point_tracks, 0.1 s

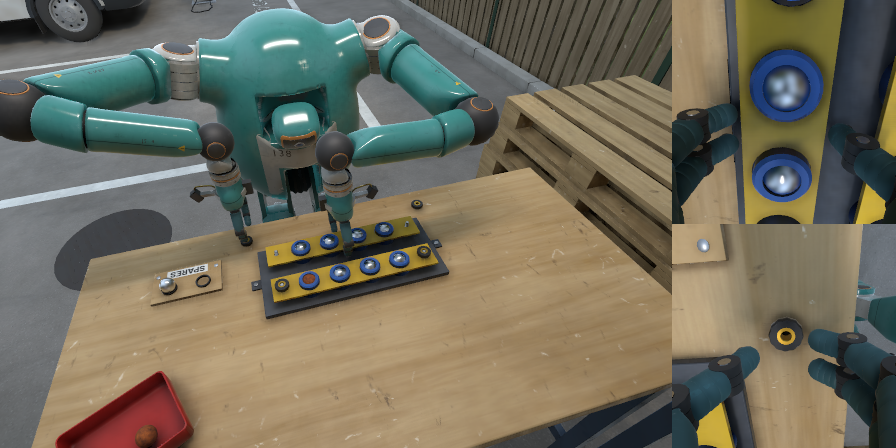R -218 11 850, 5 72 70, -23 -67 71, 33, tips 0 -26 146, 12 25 146, -12 25 146. L 16 32 829, 8 70 71, 24 67 -70, 62, tips 0 40 146, 12 -40 147, -12 -40 146. Base. Camera 1493, -5 -71 -70
0: (229.2, 187.9, 0.767)
1: (242.8, 235.7, 0.832)
2: (241.7, 220.3, 0.869)
3: (0.000, -0.026, 0.146)
4: (0.012, 0.025, 0.146)
5: (-0.012, 0.025, 0.146)
10: (338.2, 197.6, 0.744)
11: (346.7, 250.2, 0.800)
12: (337.7, 224.9, 0.857)
13: (0.000, 0.040, 0.146)
14: (0.012, -0.040, 0.147)
15: (-0.012, -0.040, 0.146)
base: (0.000, 0.000, 0.000)

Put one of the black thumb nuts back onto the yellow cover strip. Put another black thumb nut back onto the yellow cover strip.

0: (229.3, 187.9, 0.767)
1: (242.9, 235.7, 0.832)
2: (241.8, 220.3, 0.869)
5: (-0.012, 0.026, 0.146)
10: (338.1, 192.2, 0.734)
11: (346.7, 245.7, 0.790)
12: (337.6, 220.7, 0.847)
13: (0.000, 0.038, 0.146)
14: (0.012, -0.038, 0.147)
15: (-0.012, -0.037, 0.147)
